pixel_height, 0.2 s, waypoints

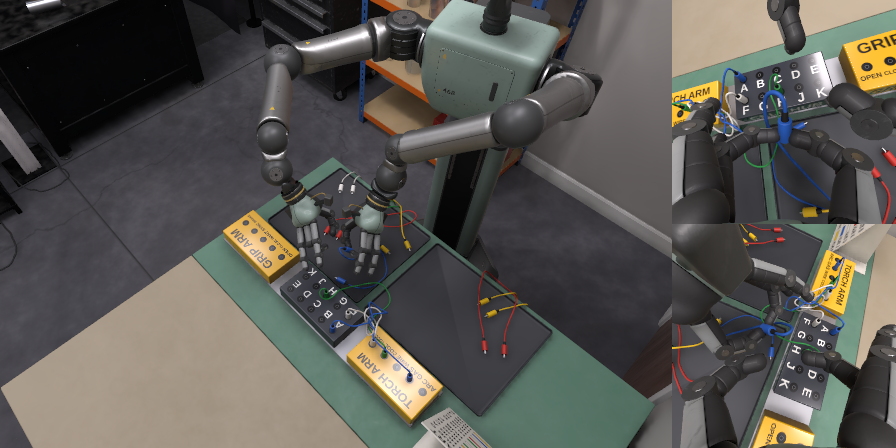R -29 1074 726, 54 75 -39, -37 -21 -91, 35, tips 0 -27 129, 23 101 131, 0 26 131, -23 102 129. L 18 1120 723, -45 76 -48, -48 24 84, 6, tips 0 14 128, 23 -78 145, 0 -11 130, -23 -77 145. Base. Camera 1271, -1 81 59, 100 1 0

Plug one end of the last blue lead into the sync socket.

R339243182515515484501t500499500i500502498m500501500r500500500 L349254152472523487494t500483489i500500500m500526481r500500500 B500500500
